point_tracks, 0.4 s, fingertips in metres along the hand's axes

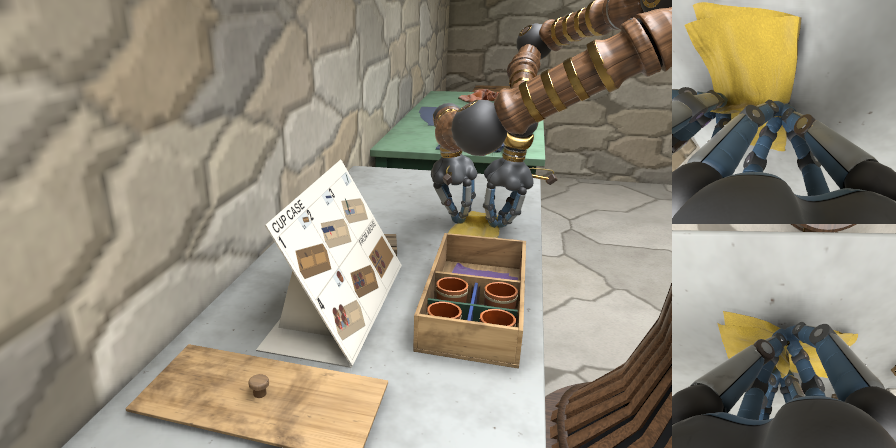R 456 -12 1571, -10 90 42, -88 11 -45, 0, tips 0 -4 181, 13 1 178, 2 15 181, -12 1 180. L 350 -24 1608, 17 93 34, -88 29 -37, 0, tips 0 5 182, 12 0 182, 0 -14 180, -10 -4 181. Base. Camera 624, -3 -93 -38
0: (507.0, 178.8, 1.521)
1: (500.1, 218.4, 1.576)
2: (494.7, 219.2, 1.567)
3 thumb: (0.000, -0.004, 0.181)
4 index: (0.013, 0.001, 0.178)
5 middle: (0.002, 0.015, 0.181)
6 ring: (-0.012, 0.001, 0.180)
10: (452.7, 174.6, 1.567)
11: (453.9, 215.6, 1.604)
12: (459.5, 213.6, 1.612)
13 thumb: (0.000, 0.005, 0.182)
14 index: (0.012, 0.000, 0.182)
15 middle: (0.000, -0.014, 0.180)
16 ring: (-0.010, -0.004, 0.181)
base: (0.000, 0.000, 0.000)

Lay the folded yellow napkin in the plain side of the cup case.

0: (509.5, 168.1, 1.508)
1: (502.4, 208.4, 1.562)
2: (497.0, 209.2, 1.553)
3 thumb: (0.000, 0.026, 0.162)
4 index: (-0.021, 0.000, 0.153)
5 middle: (0.000, -0.025, 0.151)
6 ring: (0.027, 0.000, 0.151)
10: (451.9, 164.1, 1.556)
11: (453.2, 205.5, 1.593)
12: (458.8, 203.6, 1.601)
13 thumb: (0.000, -0.026, 0.162)
14 index: (-0.031, 0.000, 0.149)
15 middle: (0.000, 0.026, 0.150)
16 ring: (0.029, 0.000, 0.150)
